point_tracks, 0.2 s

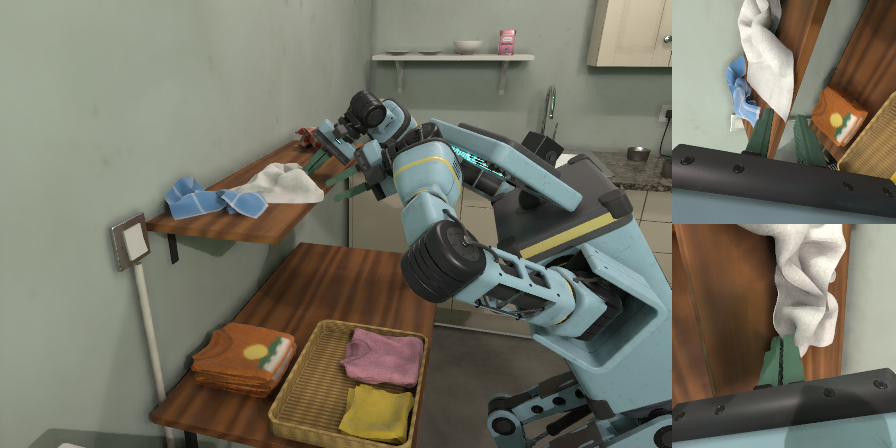R -69 -138 1169, -70 66 26, -71 -66 -24, 2. L 0 -73 978, -87 39 31, 47 85 25, 26. Base. Camera 1491, -1 -93 -37
0: (341.2, 134.4, 1.138)
1: (310.9, 171.4, 1.172)
2: (304.6, 165.4, 1.167)
10: (386.3, 164.2, 0.941)
11: (340.0, 197.8, 0.984)
12: (329.8, 178.9, 0.972)
base: (0.000, 0.000, 0.000)

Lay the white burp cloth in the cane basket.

0: (341.3, 134.5, 1.138)
1: (311.4, 171.9, 1.172)
2: (304.0, 165.0, 1.166)
10: (385.6, 170.7, 0.956)
11: (337.0, 200.9, 0.992)
12: (328.3, 181.7, 0.978)
